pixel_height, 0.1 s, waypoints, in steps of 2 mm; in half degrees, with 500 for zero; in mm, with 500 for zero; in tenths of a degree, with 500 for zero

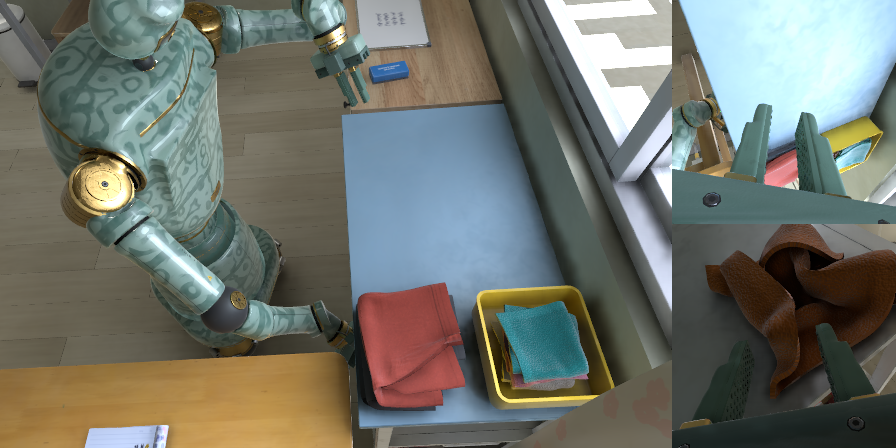R 45 1175 341, 76 51 -40, -46 -2 -89, 48. L 8 684 775, 38 85 -37, 86 -48 -20, 20. Base. Camera 1695, -5 83 55, 100 6 0

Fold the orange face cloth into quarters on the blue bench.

R386367257500501502500 L358097506 B500500500
